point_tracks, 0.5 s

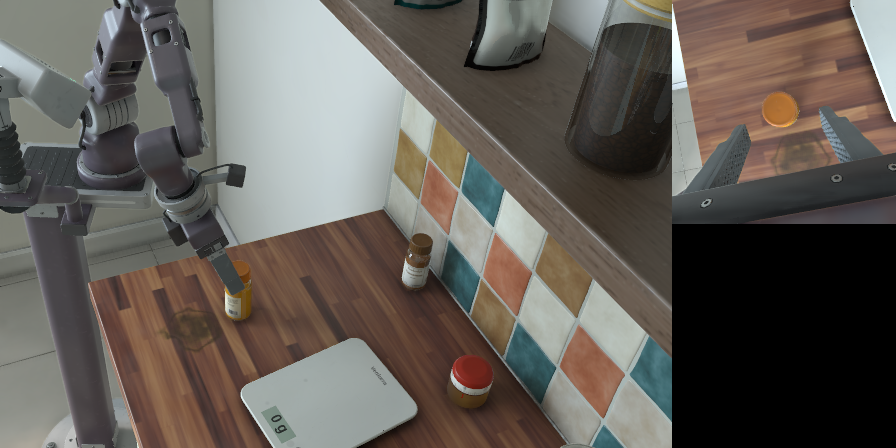R -172 66 1192, 23 63 74, 44 61 -66, 76. Camera 952, 8 -76 -65
0: (195.5, 216.5, 1.103)
1: (213.5, 246.4, 1.223)
2: (235.0, 286.6, 1.160)

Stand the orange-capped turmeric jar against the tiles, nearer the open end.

0: (212.6, 248.5, 1.158)
1: (228.2, 274.2, 1.279)
2: (249.5, 313.9, 1.215)
